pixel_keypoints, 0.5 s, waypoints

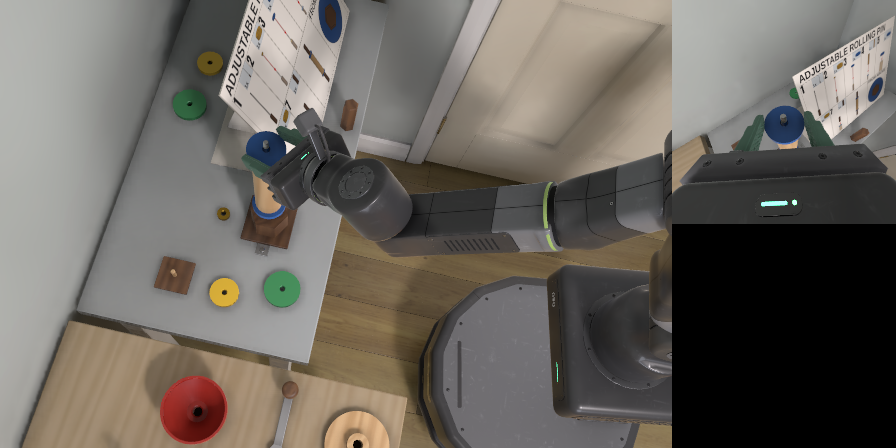R -97 -108 908, -62 -35 71, 70 -64 30, 56. Camera 1132, 8 -34 -94

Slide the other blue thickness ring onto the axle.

R481423501406419497457355505
